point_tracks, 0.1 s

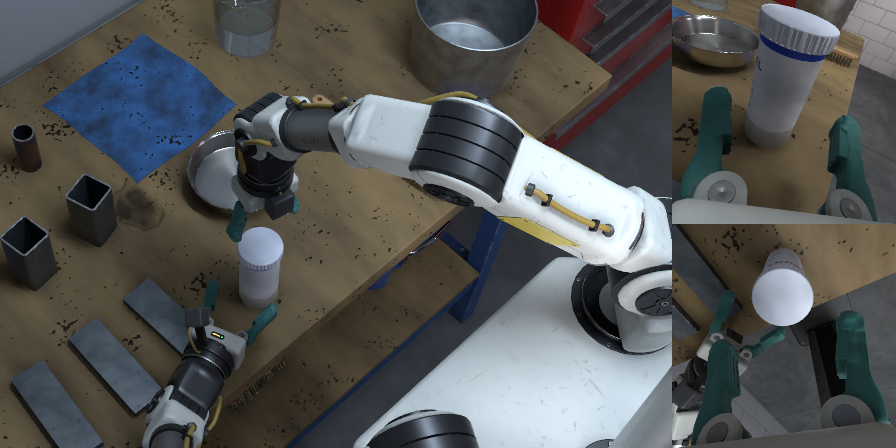R -95 -9 1445, -8 54 84, 83 -43 36, 72. L -130 106 1515, 37 -71 60, 92 36 -14, 72. Camera 1421, 8 -54 -84
0: (264.9, 162.6, 1.345)
1: (231.8, 231.1, 1.429)
2: (291.8, 201.2, 1.462)
10: (201.8, 369.6, 1.443)
11: (270.9, 313.0, 1.509)
12: (209.7, 288.4, 1.522)

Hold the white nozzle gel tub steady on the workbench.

0: (265.1, 162.6, 1.345)
1: (227.9, 222.0, 1.436)
2: (296.6, 209.9, 1.455)
10: (212.8, 352.2, 1.466)
11: (280.3, 297.2, 1.532)
12: (220.0, 273.1, 1.545)
